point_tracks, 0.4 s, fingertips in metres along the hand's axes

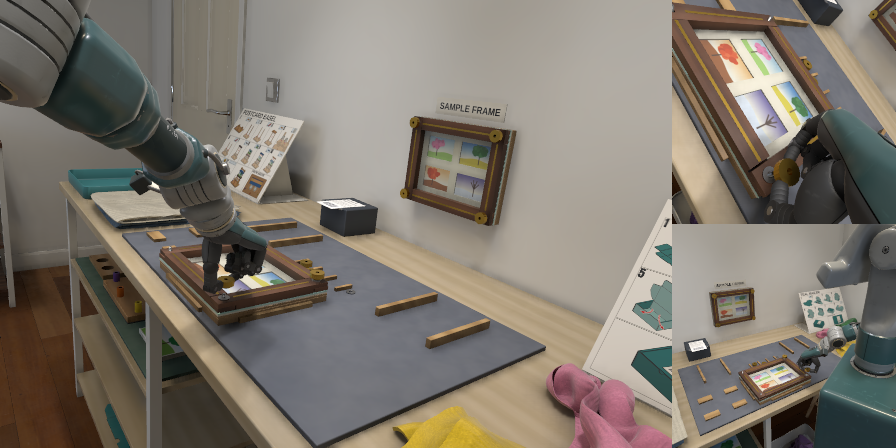R -171 102 769, -10 96 28, 40 -22 89, 9, tips 18 30 106, 18 63 108, 7 44 63, -10 42 56, -22 42 51. Base. Camera 1188, 10 -96 -27
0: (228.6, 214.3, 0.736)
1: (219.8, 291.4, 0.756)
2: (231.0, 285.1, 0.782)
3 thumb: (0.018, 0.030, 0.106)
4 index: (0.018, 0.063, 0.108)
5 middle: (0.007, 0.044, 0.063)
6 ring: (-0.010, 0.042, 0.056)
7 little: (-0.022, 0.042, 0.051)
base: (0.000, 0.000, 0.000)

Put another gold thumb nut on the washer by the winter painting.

0: (226.1, 220.1, 0.741)
1: (219.2, 295.5, 0.765)
2: (226.8, 291.1, 0.783)
3 thumb: (0.018, 0.034, 0.104)
4 index: (0.019, 0.056, 0.105)
6 ring: (-0.011, 0.042, 0.056)
7 little: (-0.021, 0.041, 0.052)
